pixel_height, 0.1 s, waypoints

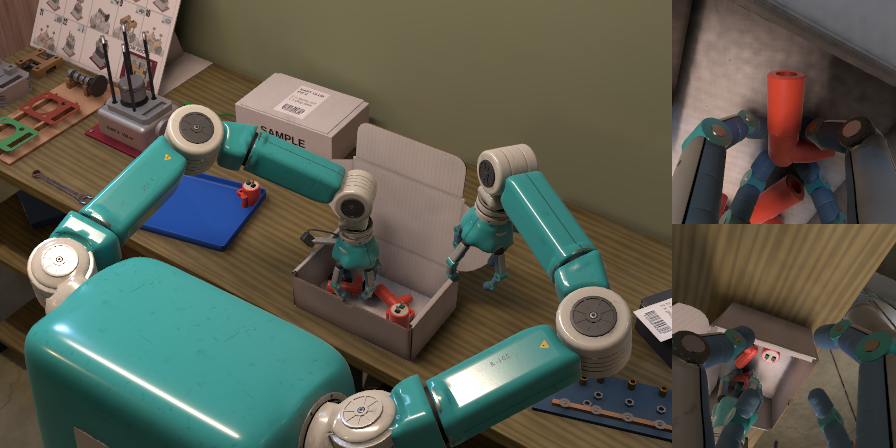R 206 1095 1186, -14 99 9, -85 -8 -52, 60, tips 0 -37 123, 37 0 123, 0 37 123, -37 0 123. L 20 1278 1332, 0 100 -2, -58 2 81, 25, tips 0 22 123, 22 0 123, 0 -17 123, -20 0 123. Base. Camera 1296, -1 64 76, 100 1 0

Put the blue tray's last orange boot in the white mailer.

R473267201500501500499t500500500i501500500m500499499r500500500 L355288017500501500485t500496499i497502499m499503499r503502499 B500500500
